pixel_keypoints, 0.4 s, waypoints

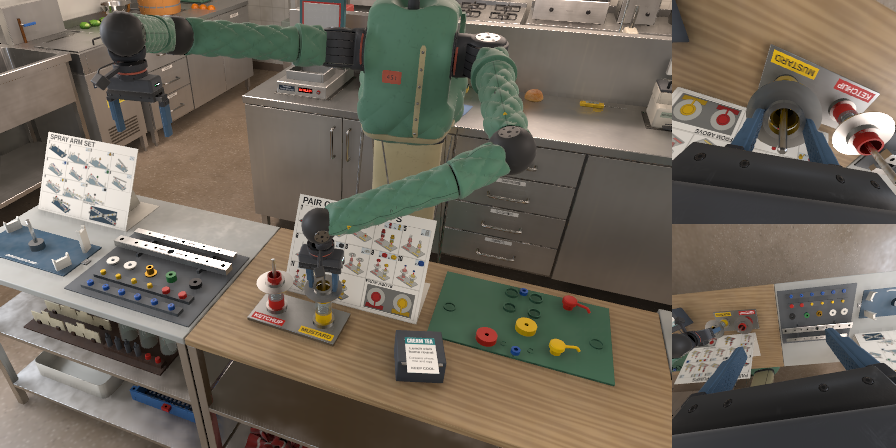R -439 -219 1167, 0 83 55, -97 -13 20, 110. L -34 163 1374, 3 76 65, -97 -14 20, 55. Base. Camera 1044, 0 -84 -55

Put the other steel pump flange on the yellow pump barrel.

R297279500334360500284352500 L487537513475587503499593504 B500500500
